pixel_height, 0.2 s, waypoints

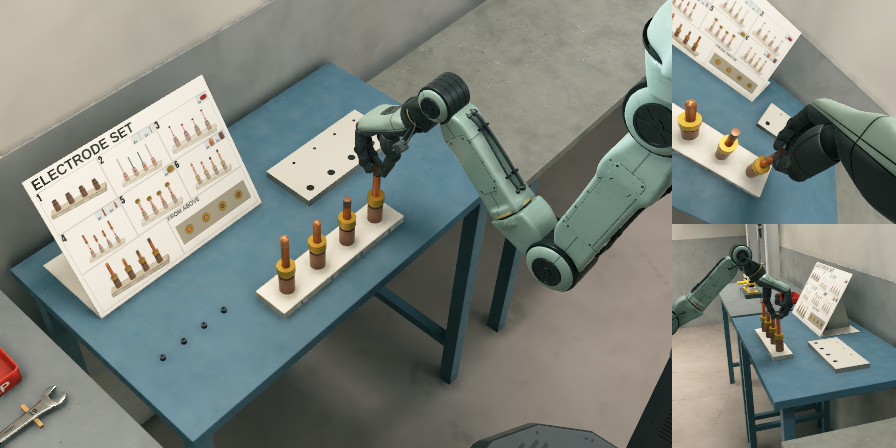R 85 1233 1284, 0 100 0, -73 0 69, 6, tips 20 43 148, 31 69 150, 8 67 150, -13 52 68. Base. Camera 1402, 0 74 68, 100 0 0

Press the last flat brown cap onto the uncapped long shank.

R377166167500500500494t500519493i498490496m500492496r500499501 B500500500
